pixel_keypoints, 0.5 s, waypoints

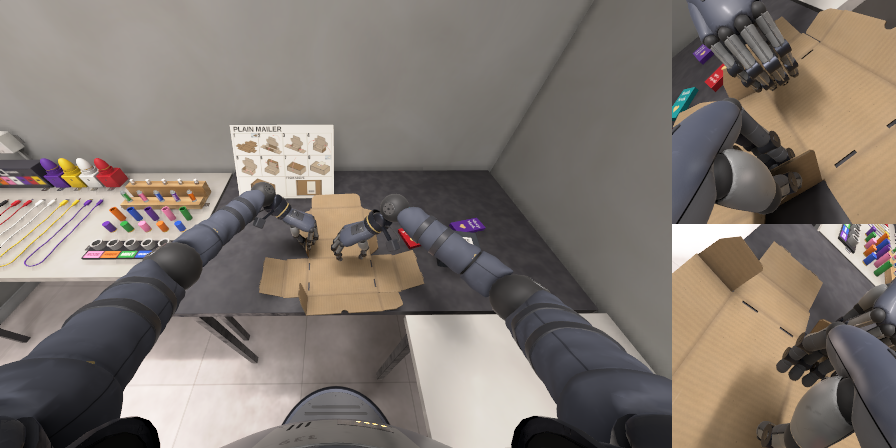R 46 102 711, 0 67 74, -100 1 -2, 50, tips 15 14 125, 21 79 125, 4 79 125, -12 79 122, -27 82 109. L -96 71 762, 9 76 64, -99 -1 16, 0, tips 16 -38 124, 22 -51 126, 5 -49 124, -13 -46 121, -27 -49 110. Base. Head 0 48. Camera 671, 0 -67 -74

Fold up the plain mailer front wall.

R515530571524562564502563564t500501500i500500500m500500500r500500500l500500500 L464490501468530500474531500t503467484i496522489m500507496r501502499l500500500 B500500500
